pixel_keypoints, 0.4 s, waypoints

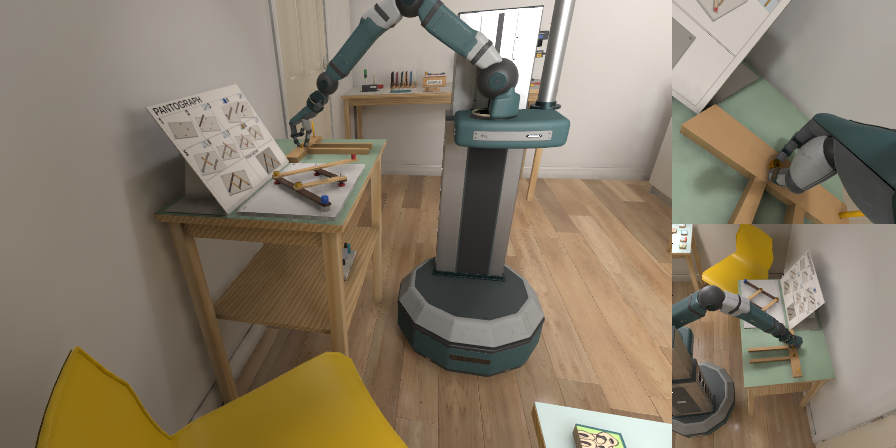R -128 -302 1353, 6 89 45, -94 -10 32, 4, tips 15 33 124, 16 60 125, 6 44 69. Base. Camera 1174, -7 -89 -46

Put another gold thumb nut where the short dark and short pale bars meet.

R462315473467366476464366473t502511497i501490497m500500497 B500500500
